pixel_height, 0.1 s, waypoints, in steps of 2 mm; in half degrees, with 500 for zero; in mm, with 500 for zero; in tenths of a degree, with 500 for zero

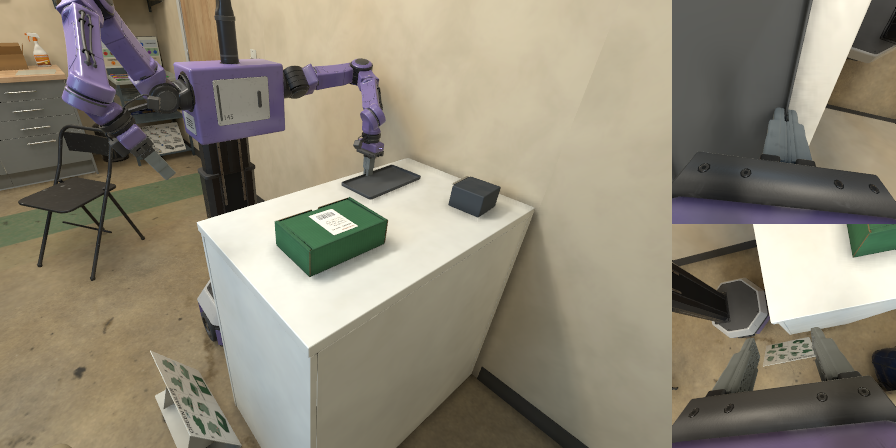R -411 343 797, 39 87 30, 62 0 -79, 64. L 144 525 1248, 1 100 1, -67 0 74, 3. Base. Camera 1442, 2 52 85, 100 -4 0

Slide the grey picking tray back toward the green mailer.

R162167549500500500500 L350176459499501500497 B500500500
